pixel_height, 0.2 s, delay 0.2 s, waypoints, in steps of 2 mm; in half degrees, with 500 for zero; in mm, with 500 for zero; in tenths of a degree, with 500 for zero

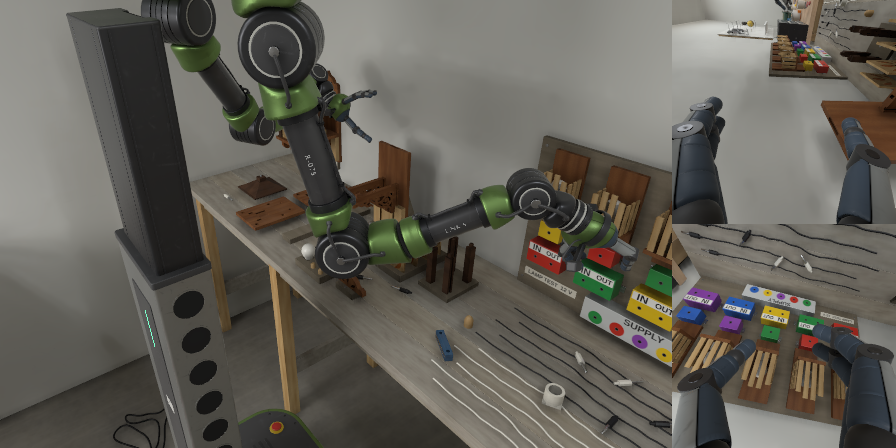R 493 555 803, 53 79 30, -73 24 64, 63, tips 0 -41 145, 12 39 146, -12 39 146. L 90 495 1534, 79 9 -61, -5 100 8, 126, tips 0 75 145, 12 -74 146, -12 -74 146. Base. Camera 1711, -1 50 87, 100 3 0

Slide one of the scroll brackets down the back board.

R601261578500500500501t500500501i500501501m500501501 L382144573552522528500t500500500i500500500m500501500 B501500500
